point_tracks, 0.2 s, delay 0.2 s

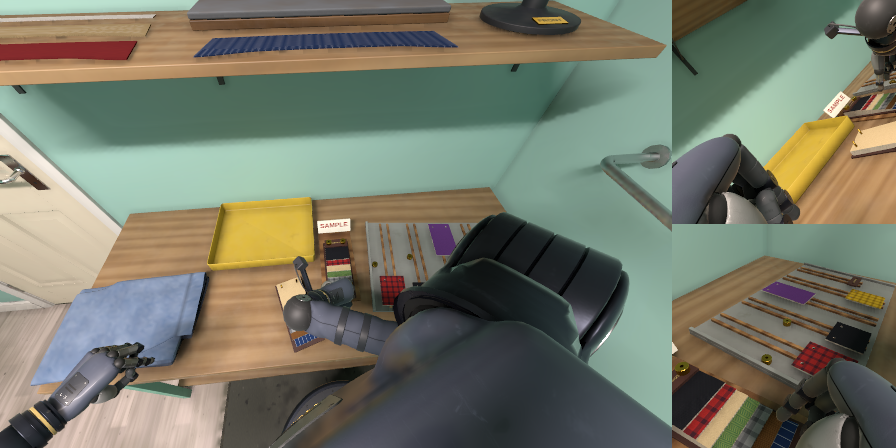R -2 176 750, -13 12 98, 97 -19 15, 21, tips 16 21 127, 16 72 128, 7 43 70, -10 40 62, -21 40 56. L -400 291 540, 22 19 96, -40 91 -9, 0, tips 21 -44 80, 18 -48 125, 6 -44 75, -10 -40 66, -22 -38 60. Base. Head -42 52. Camera 795, 0 -62 -79
0: (340.4, 288.5, 0.632)
1: (327.5, 284.5, 0.747)
2: (341.1, 281.4, 0.753)
3: (0.016, 0.021, 0.127)
4: (0.016, 0.072, 0.128)
5: (0.007, 0.043, 0.070)
6: (-0.010, 0.040, 0.062)
7: (-0.021, 0.040, 0.056)
10: (79.0, 384.0, 0.426)
11: (143.9, 365.0, 0.540)
12: (148.3, 355.9, 0.541)
13: (0.021, -0.044, 0.080)
14: (0.018, -0.048, 0.125)
15: (0.006, -0.044, 0.075)
16: (-0.010, -0.040, 0.066)
17: (-0.022, -0.038, 0.060)
base: (0.000, 0.000, 0.000)
head: (-0.735, 0.906)

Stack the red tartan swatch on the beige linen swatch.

0: (378.7, 287.2, 0.640)
1: (356.1, 282.8, 0.757)
2: (383.0, 280.4, 0.762)
3: (0.015, -0.005, 0.125)
4: (0.015, 0.099, 0.126)
5: (0.007, 0.043, 0.075)
6: (-0.010, 0.040, 0.066)
7: (-0.021, 0.039, 0.059)
10: (79.0, 384.0, 0.426)
11: (143.8, 365.0, 0.540)
12: (148.2, 356.0, 0.541)
15: (0.007, -0.044, 0.074)
16: (-0.010, -0.040, 0.067)
